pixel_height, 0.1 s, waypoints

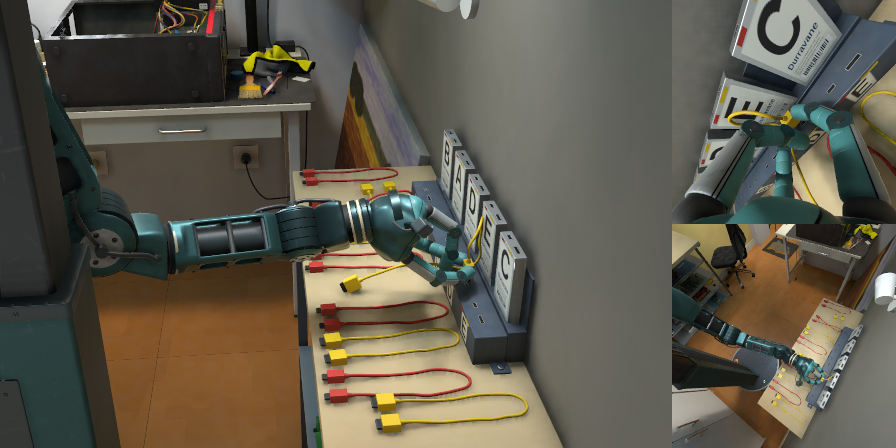R 181 603 999, 86 50 8, -50 87 -4, 21, tips 0 22 125, 16 9 151, -15 8 151. Base. Camera 688, 0 48 88, 100 0 0

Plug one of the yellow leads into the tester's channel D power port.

R465258086495500501486t500500499i479487487m521487487 B500500500
